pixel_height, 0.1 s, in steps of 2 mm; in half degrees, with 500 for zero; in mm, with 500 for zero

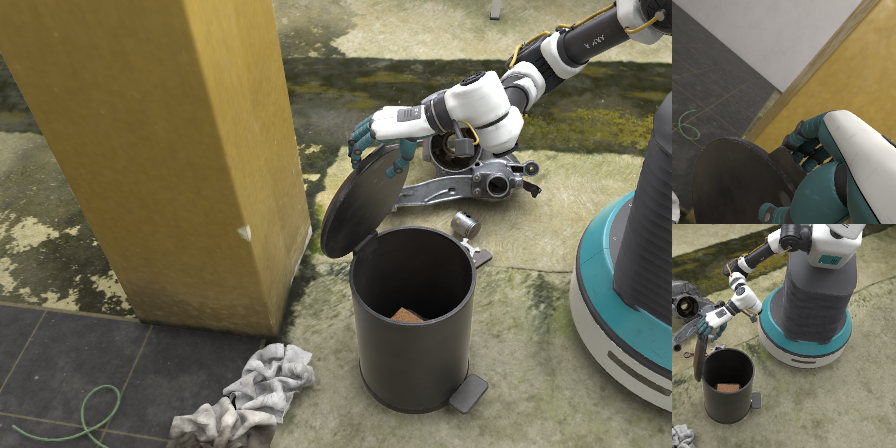R -10 846 905, -41 91 4, -91 -42 9, 46, tips 15 16 124, 21 78 125, 4 77 125, -13 78 122, -27 80 109. Camera 1441, -7 74 67, 100 9 0

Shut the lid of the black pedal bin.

R385175295500488506501t500500500m500500500r500499499l500500500
